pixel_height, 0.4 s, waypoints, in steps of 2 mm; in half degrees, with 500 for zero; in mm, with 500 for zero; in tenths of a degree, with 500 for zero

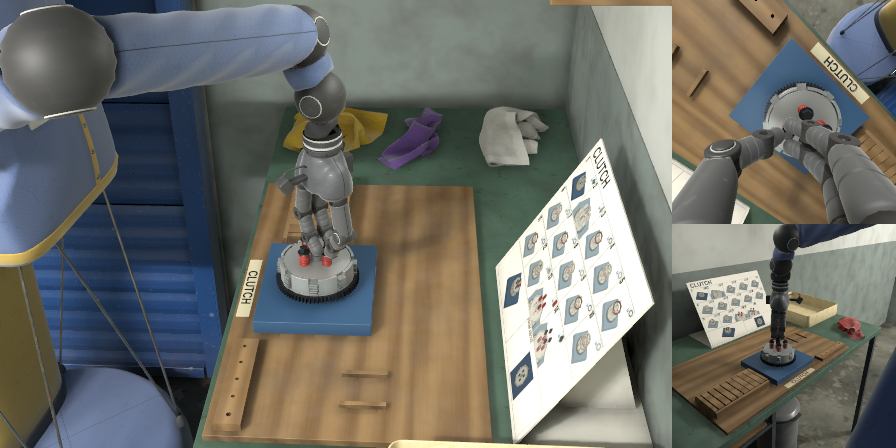R -39 876 1254, 1 100 1, -55 0 83, 0, tips 0 -11 176, 15 9 178, -15 10 178. Base. Camera 1805, -2 56 83, 100 3 0

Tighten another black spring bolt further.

R324243465500592500500t500508496i500493497m500492497 B500500500
